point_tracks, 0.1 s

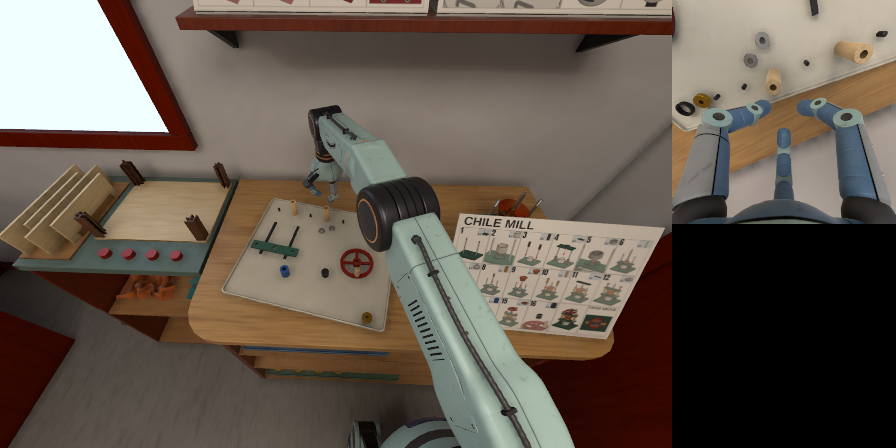R -29 -99 848, -2 58 81, -44 -73 52, 36, tips 0 -26 147, 22 13 146, -23 13 146. Base. Camera 702, 0 -63 -77
0: (325.5, 163.3, 0.751)
1: (329.6, 198.0, 0.834)
2: (322.2, 186.3, 0.863)
3: (0.000, -0.026, 0.147)
4: (0.022, 0.013, 0.146)
5: (-0.023, 0.013, 0.146)
base: (0.000, 0.000, 0.000)

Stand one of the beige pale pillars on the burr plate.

0: (324.7, 163.4, 0.751)
1: (328.9, 198.1, 0.834)
2: (321.6, 186.4, 0.863)
4: (0.023, 0.013, 0.147)
5: (-0.023, 0.012, 0.147)
base: (0.000, 0.020, 0.000)
